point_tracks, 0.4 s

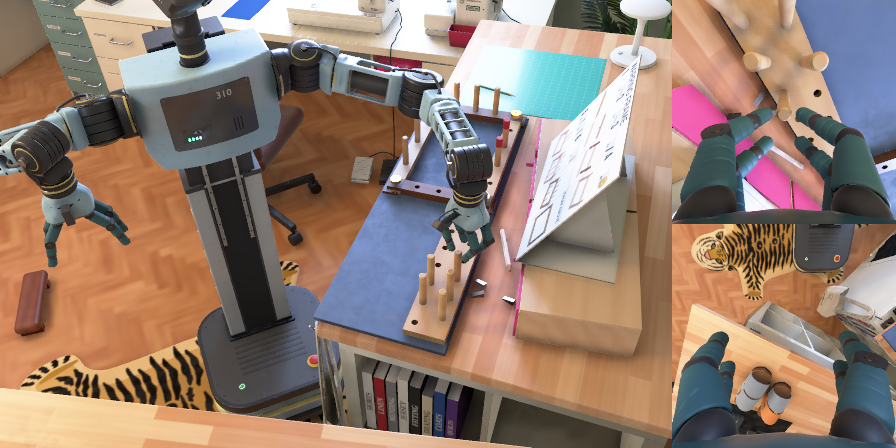R -458 36 1234, 9 72 69, 94 -30 19, 112, tips 19 -66 131, 19 66 131, -19 66 131, -19 -66 131. L 269 47 1394, 8 72 68, -61 -51 61, 24, tips 18 20 131, 19 -20 131, -19 -20 131, -19 20 131. Base. Camera 2049, -9 -72 -69
0: (62.8, 193.3, 1.152)
1: (50.2, 253.1, 1.222)
2: (122.2, 231.6, 1.247)
3: (0.019, -0.066, 0.131)
4: (0.019, 0.066, 0.131)
5: (-0.019, 0.066, 0.131)
6: (-0.019, -0.066, 0.131)
10: (467.1, 202.9, 1.312)
11: (456.6, 240.3, 1.407)
12: (471.7, 251.4, 1.381)
13: (0.018, 0.020, 0.131)
14: (0.019, -0.020, 0.131)
15: (-0.019, -0.020, 0.131)
16: (-0.019, 0.020, 0.131)
base: (0.000, 0.000, 0.000)

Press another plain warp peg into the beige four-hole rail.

0: (62.7, 193.4, 1.152)
1: (50.1, 253.2, 1.222)
2: (122.1, 231.8, 1.247)
10: (466.5, 206.0, 1.318)
11: (460.1, 246.0, 1.406)
12: (467.0, 251.1, 1.394)
13: (0.018, 0.011, 0.131)
14: (0.019, -0.011, 0.131)
15: (-0.019, -0.013, 0.131)
16: (-0.019, 0.012, 0.131)
